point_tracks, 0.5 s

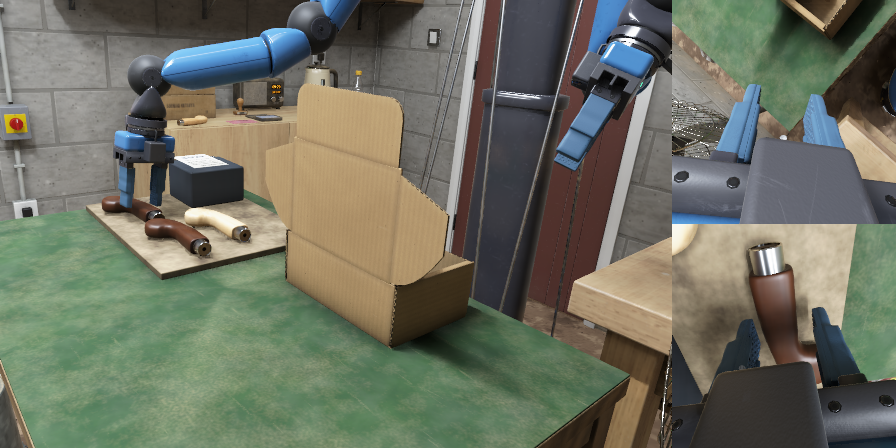R -363 -46 1010, -15 96 24, -67 7 -74, 48. L 282 -85 650, -52 85 7, 33 13 94, 40. Base. Camera 1179, 6 -94 -33
0: (144.9, 134.2, 0.981)
1: (157.0, 197.8, 1.035)
2: (122.8, 199.2, 0.985)
10: (625.2, 64.8, 0.642)
11: (568.3, 158.1, 0.678)
12: (572.2, 145.6, 0.622)
base: (0.000, 0.000, 0.000)

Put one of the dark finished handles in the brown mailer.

0: (145.4, 142.9, 0.987)
1: (150.9, 206.0, 1.030)
2: (130.0, 207.1, 0.999)
10: (624.8, 64.7, 0.642)
11: (568.0, 158.0, 0.678)
12: (571.8, 145.5, 0.622)
